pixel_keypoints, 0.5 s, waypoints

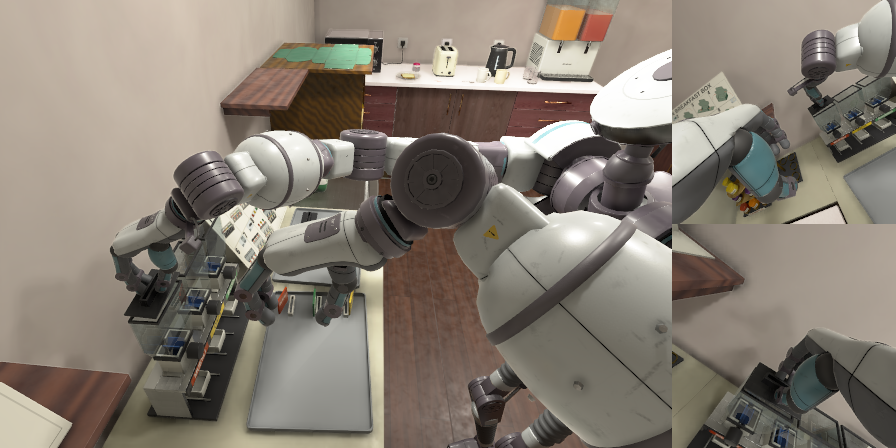R -342 110 706, -13 77 62, -99 -12 -6, 9, tips 21 45 153, 33 74 154, 9 73 154. L -50 109 485, -17 79 59, 99 16 7, 50, tips 21 -23 153, 34 -93 154, 9 -93 154. Base. Camera 867, 1 -81 -59

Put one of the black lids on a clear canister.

R308518506325593501313591502t501521492i498489496m499488495 L472517500t500500500 B500500500
